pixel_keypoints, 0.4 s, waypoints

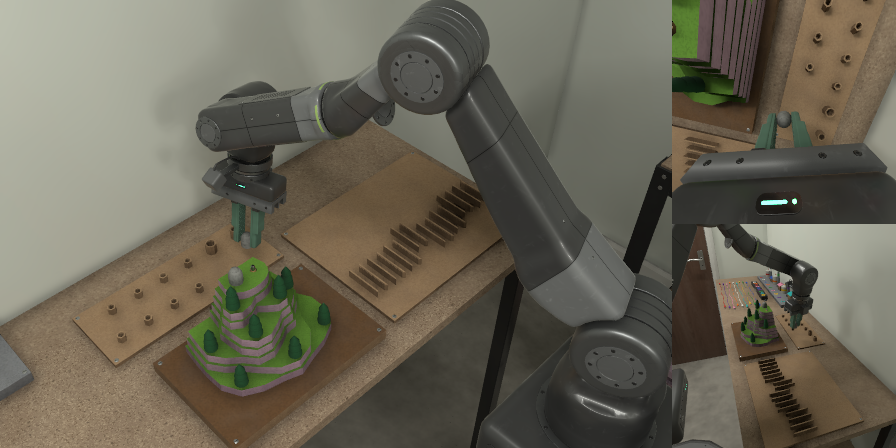R -145 20 1281, -9 84 54, -89 -31 34, 21. Base. Camera 972, -1 -73 -68

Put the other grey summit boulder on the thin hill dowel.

R414401406418509413407504408
